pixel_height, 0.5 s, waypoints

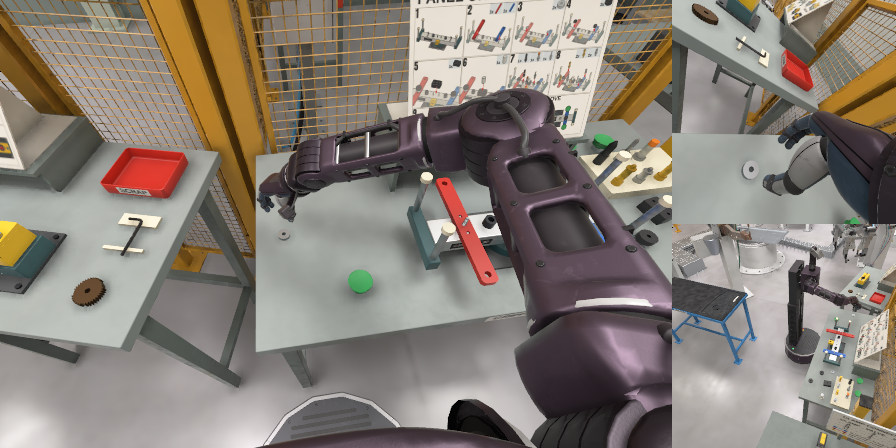R -120 524 398, 0 100 -1, -84 1 54, 44, tips 13 11 105, 20 68 105, 6 68 105, -8 34 55, -18 33 50. Base. Head -8 55. Camera 602, 0 82 57, 100 0 0

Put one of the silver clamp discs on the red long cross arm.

R281226023501500500499t500500500i500500500m500500500r500500500l500500499 B500500500 E501500
